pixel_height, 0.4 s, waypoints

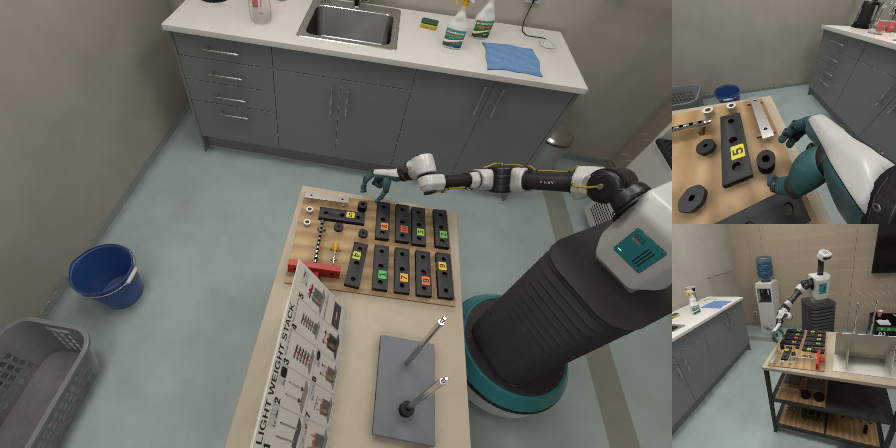R 200 973 866, -39 85 -36, -68 0 73, 52, tips 15 14 124, 24 80 126, 6 80 125, -10 40 66, -21 39 59. Base. Camera 1048, 6 80 60, 100 -7 0

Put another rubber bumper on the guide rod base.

R362204032499500500501t500500500i500500500m500500500r500500500l501500499 B500500500
